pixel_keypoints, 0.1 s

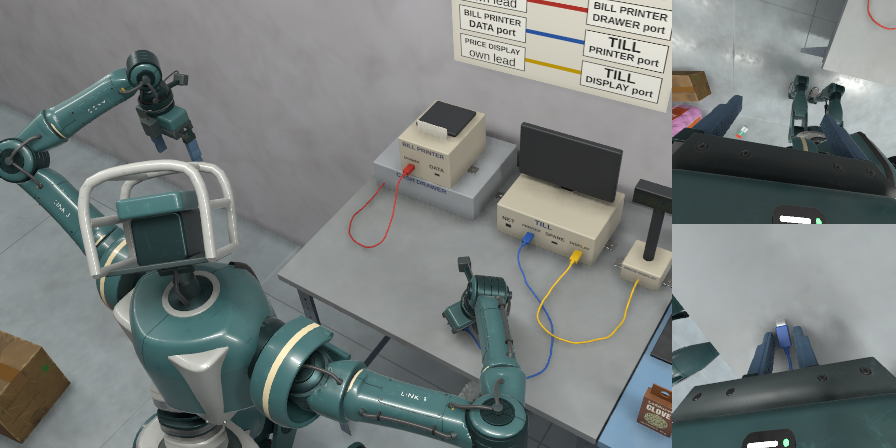R 266 204 1432, -4 38 93, 89 -41 20, 27. L -333 -148 1453, 16 70 70, 77 35 -53, 110. Base. Camera 1197, -16 -70 -70

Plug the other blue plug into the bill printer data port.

R638621500621647502630640498
